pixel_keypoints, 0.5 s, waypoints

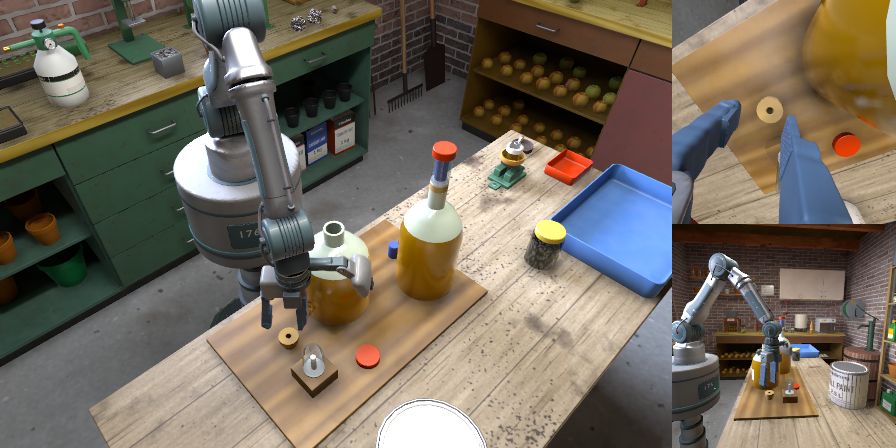R -78 198 1004, 1 73 69, 100 -1 -1, 53. Camera 1813, -2 -72 -69

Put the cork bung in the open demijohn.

R459613540
